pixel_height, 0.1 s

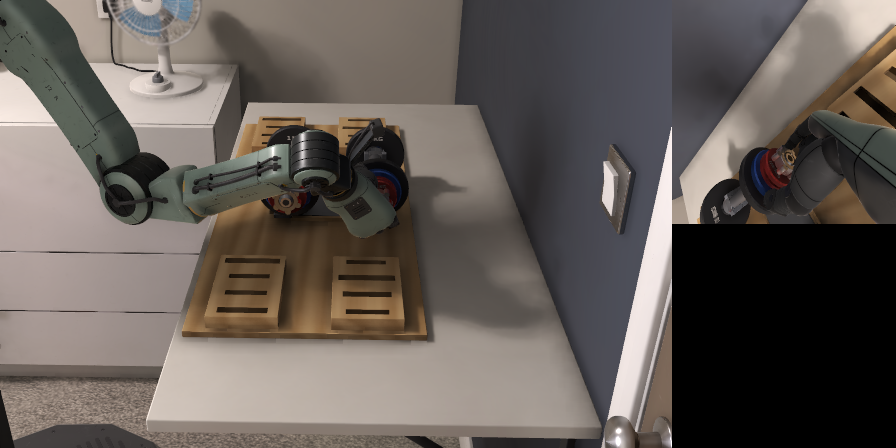R 71 635 1273, 8 26 96, 52 81 -26, 44, tips 20 14 149, 20 102 150, 8 52 89, -14 49 80. Base. Camera 738, 0 48 88, 100 -1 0

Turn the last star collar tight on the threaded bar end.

R362195097500500500501t500500500i500500500m500500500r500500500 B500500500
